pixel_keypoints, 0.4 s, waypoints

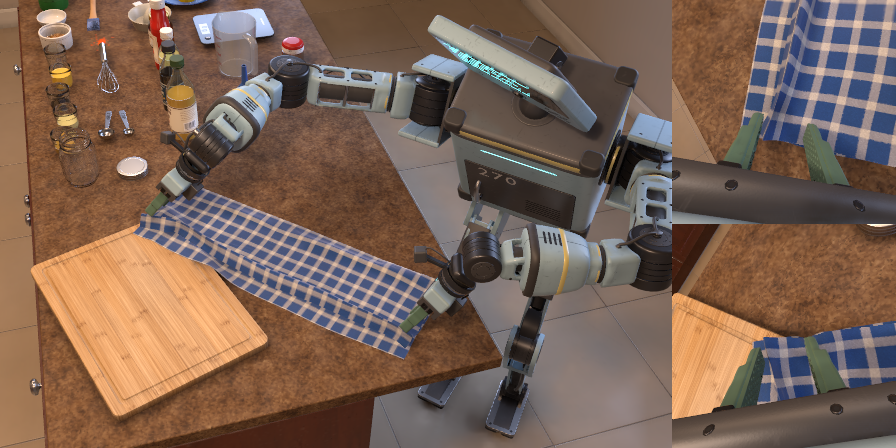R -387 -42 1801, -64 57 52, 32 -42 85, 44. L 148 185 1612, -55 60 58, 45 -38 81, 44. Camera 1273, 3 -73 -68

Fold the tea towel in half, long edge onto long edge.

R345424494313479507329450504 L610596490585618502569654505
